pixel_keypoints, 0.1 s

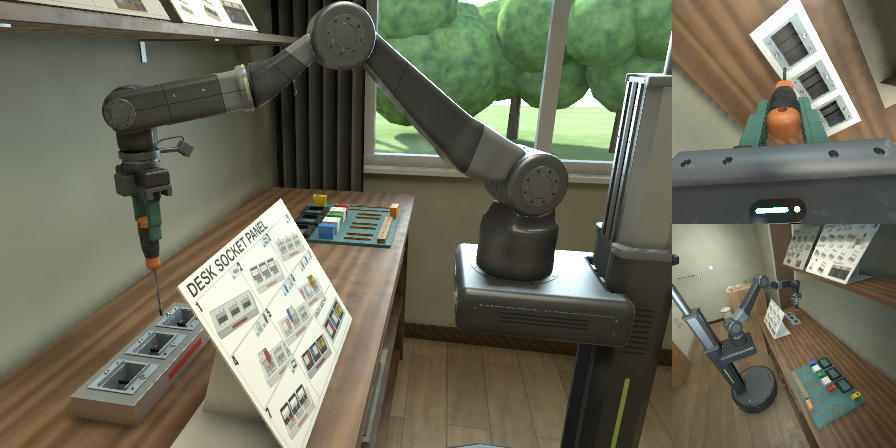R -345 13 927, 0 95 32, 75 21 -63, 31. Base. Camera 541, 0 -95 -32

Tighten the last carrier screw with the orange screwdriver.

R312411516309504503329507529 B500500500
